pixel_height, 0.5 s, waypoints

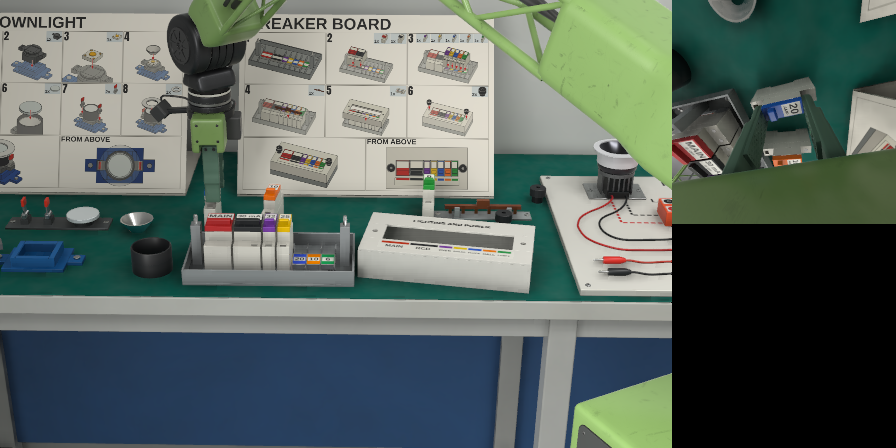R -186 697 1575, 0 100 0, 0 0 100, 44. Base. Camera 744, 0 43 90, 100 0 0

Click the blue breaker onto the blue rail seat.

R218169090500500500489 B500500500
